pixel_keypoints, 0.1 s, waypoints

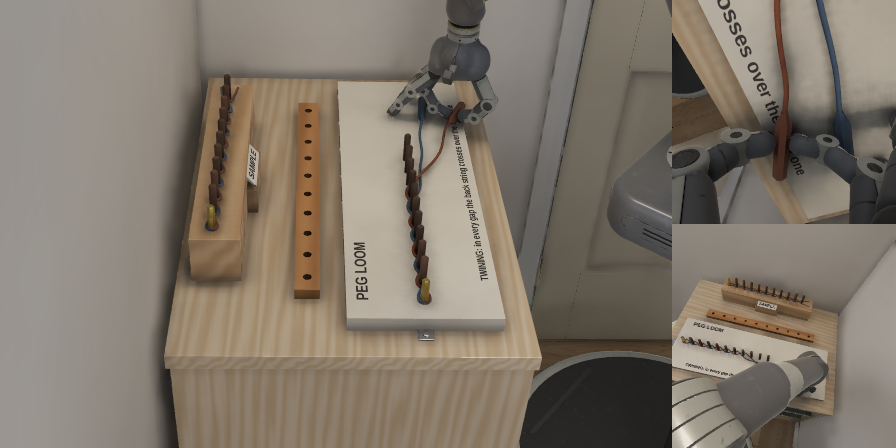R 227 -207 1923, -2 78 62, -92 -26 29, 13, tips 0 -21 158, 30 113 166, 0 15 160, -30 113 166. Base. Camera 1862, 2 -78 -62

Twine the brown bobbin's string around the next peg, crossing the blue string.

R594254510593336511583334508t500502499i500500500m500496498r500500500 B500500501
